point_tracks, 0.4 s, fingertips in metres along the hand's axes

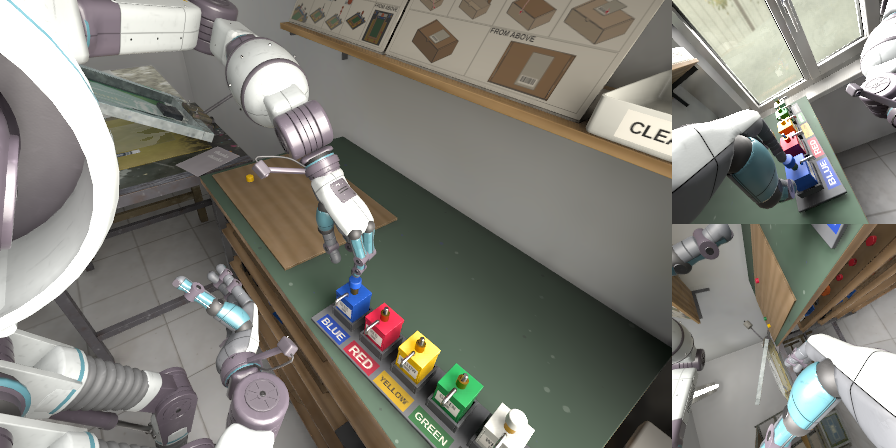R -242 101 641, -69 -72 7, 9 2 100, 119, tips 21 -14 152, 30 130 154, 6 130 155. L 19 71 658, 4 81 58, -71 -39 59, 18, tips 22 -31 153, 23 -85 155, 9 -54 93. Base. Camera 1395, 3 -77 -63
0: (246.8, 326.8, 0.633)
1: (183.5, 284.0, 0.572)
2: (218.9, 273.3, 0.711)
3 thumb: (0.021, -0.014, 0.152)
4 index: (0.030, 0.130, 0.154)
5 middle: (0.006, 0.130, 0.155)
10: (343.5, 207.0, 0.588)
11: (337.8, 256.1, 0.669)
12: (352.4, 265.0, 0.647)
13 thumb: (0.022, -0.031, 0.153)
14 index: (0.023, -0.085, 0.155)
15 middle: (0.009, -0.054, 0.093)
base: (0.000, 0.000, 0.000)

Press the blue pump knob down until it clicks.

0: (246.8, 326.7, 0.633)
1: (183.5, 284.0, 0.572)
2: (218.9, 273.3, 0.711)
10: (343.0, 209.1, 0.593)
11: (337.4, 257.6, 0.674)
12: (351.8, 266.5, 0.652)
13 thumb: (0.021, -0.032, 0.153)
14 index: (0.022, -0.085, 0.155)
